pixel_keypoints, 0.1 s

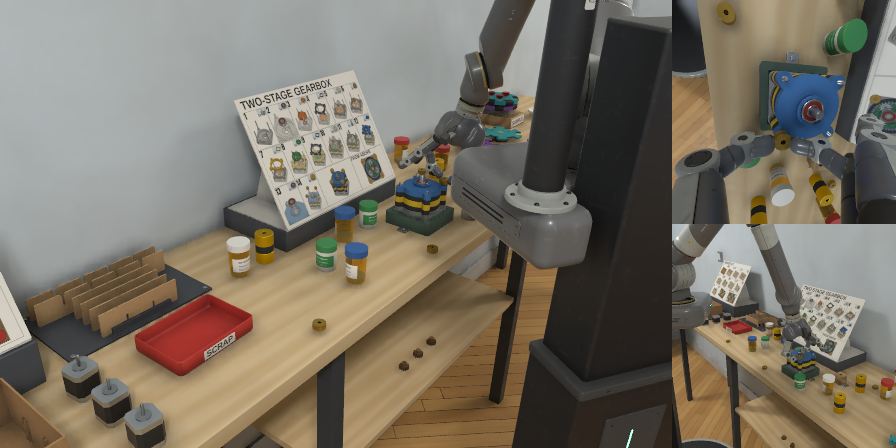R 261 -108 1461, -21 80 56, -76 -49 42, 17, tips 0 -23 158, 30 104 173, 0 17 160, -30 99 175. Base. Camera 647, 1 -90 -44

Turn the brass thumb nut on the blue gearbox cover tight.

R619367496609435501603428499t500505497i500504497m500493496r500500500 B500500500
